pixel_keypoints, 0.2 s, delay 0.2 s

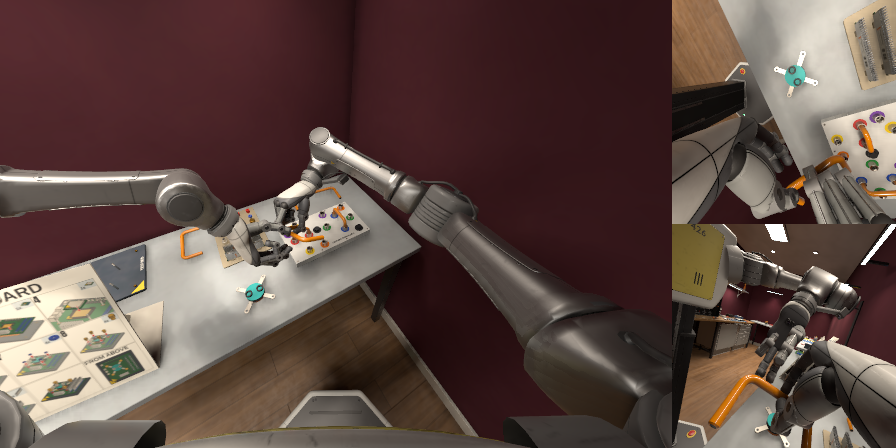R -120 29 604, -11 96 25, -75 9 -65, 0, tips 18 40 122, 19 62 123, 7 49 68, -12 47 60. L -126 39 555, 75 -9 66, 11 -96 -26, 30, tips 15 -28 134, 25 -74 135, 7 -73 136, -11 -43 71. Base. Camera 1456, 0 -68 -73

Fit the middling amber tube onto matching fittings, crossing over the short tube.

R457448500t498511496i502490495m500499500r500499500 L410530535458505530457533530t500500500m500500500r500499499 B500500500
